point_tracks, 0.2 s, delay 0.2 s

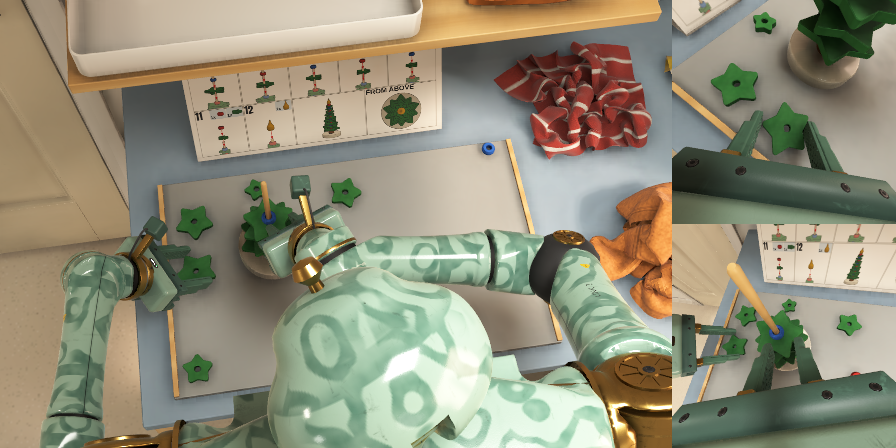R -75 4 1283, -34 -20 92, 85 -48 21, 27. L -226 69 1392, 52 -4 85, 59 74 -32, 54. Base. Camera 1333, 0 -40 -92
0: (309.0, 244.0, 1.173)
1: (269.3, 233.3, 1.278)
2: (297.2, 217.9, 1.288)
10: (137.4, 273.6, 1.289)
11: (204.1, 284.4, 1.380)
12: (179.1, 248.9, 1.404)
base: (0.000, 0.000, 0.000)

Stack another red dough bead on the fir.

0: (362.7, 258.4, 1.202)
1: (322.0, 244.2, 1.309)
2: (349.9, 230.9, 1.318)
10: (137.5, 273.5, 1.290)
11: (203.8, 283.8, 1.381)
12: (179.5, 249.4, 1.404)
